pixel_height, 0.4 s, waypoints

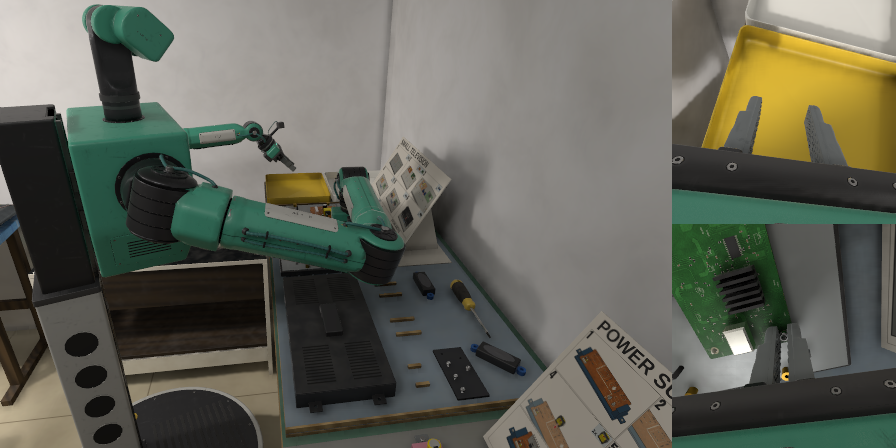R 58 631 1118, 1 100 1, 100 -1 9, 8. L -163 588 1694, 69 71 17, 24 0 -97, 42. Base. Camera 684, 1 45 89, 100 -3 0

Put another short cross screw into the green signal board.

R350246053500500500515 L291165096 B500500500
